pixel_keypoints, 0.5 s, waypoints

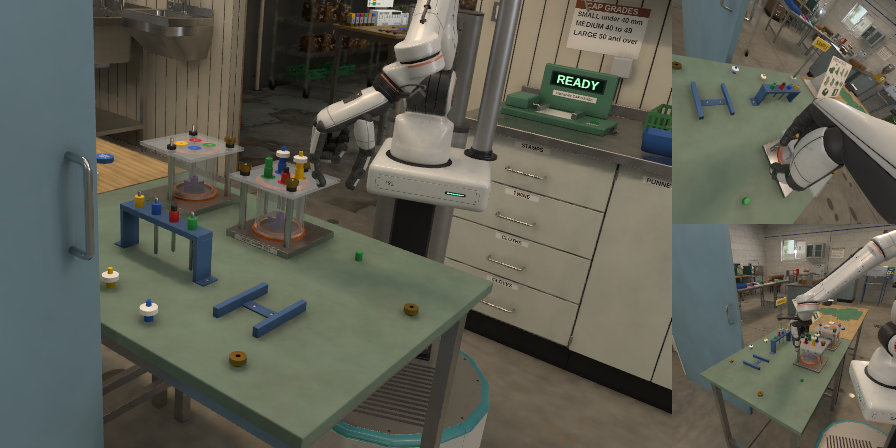R 1 -91 1362, -12 92 39, -99 -8 -10, 21, tips 21 37 176, 22 96 178, 9 62 106, -14 57 94, -31 56 84. Base. Camera 611, 11 -92 -37

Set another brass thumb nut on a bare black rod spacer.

R567440421570530424546528422t500500500i500500500m500500500r500499499l501501499 B500500500
